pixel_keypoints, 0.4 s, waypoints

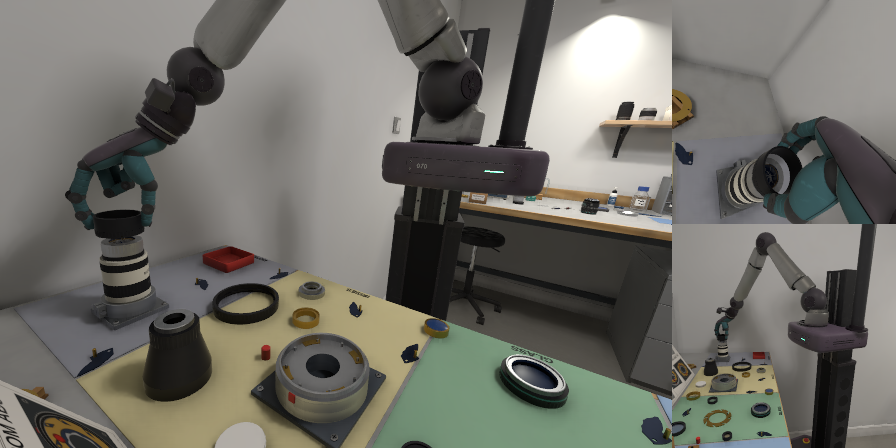R -320 -9 445, -6 96 26, -96 2 -29, 51, tips 15 14 125, 24 81 125, 7 81 125, -10 43 56, -22 42 51. Base. Camera 281, 6 -96 -26

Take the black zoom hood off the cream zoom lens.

R286357561312478524280473589t505549481i497472493m499473491r500500500l501500501
